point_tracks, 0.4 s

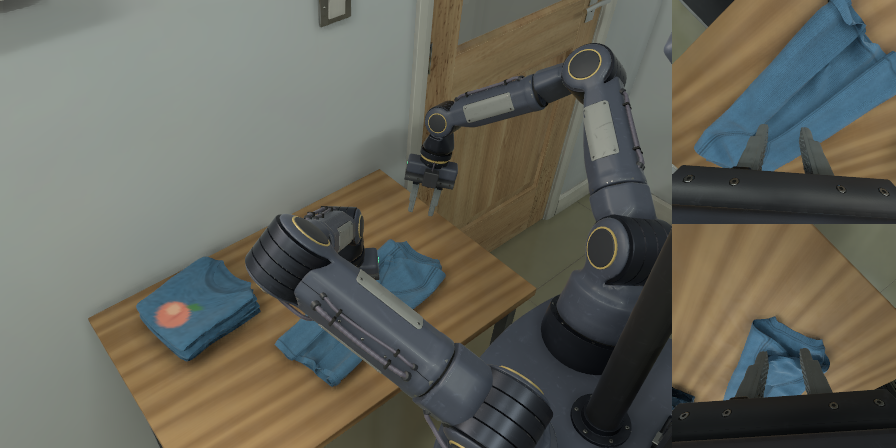R 199 -37 1457, -15 84 52, 97 21 -6, 36. L 40 139 1283, 15 61 78, -99 9 12, 36. Base. Camera 1105, -2 -72 -69
0: (432.6, 160.9, 1.395)
1: (408.8, 204.3, 1.459)
2: (432.4, 209.5, 1.456)
10: (346.9, 257.8, 1.190)
11: (341.0, 292.1, 1.286)
12: (368.0, 290.1, 1.280)
base: (0.000, 0.000, 0.000)

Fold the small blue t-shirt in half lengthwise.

0: (423.1, 159.9, 1.390)
1: (402.0, 204.4, 1.455)
2: (425.5, 205.8, 1.461)
10: (337.6, 279.5, 1.153)
11: (332.3, 317.2, 1.244)
12: (359.0, 308.7, 1.247)
